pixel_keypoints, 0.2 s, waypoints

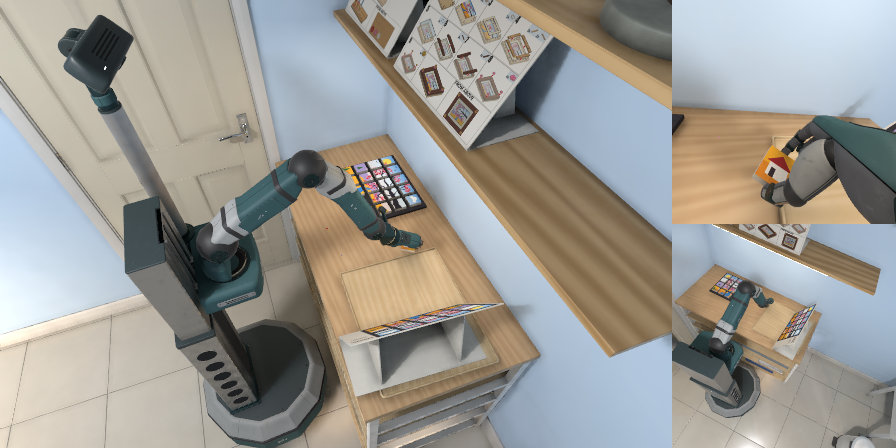R 266 72 1451, 16 26 95, 97 17 -20, 30, tips 15 15 125, 15 76 125, 6 44 67. Base. Camera 1227, -6 -65 -76

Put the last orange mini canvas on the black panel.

R562496531555508527564510531t500506500i500495499m500500500 B500500500
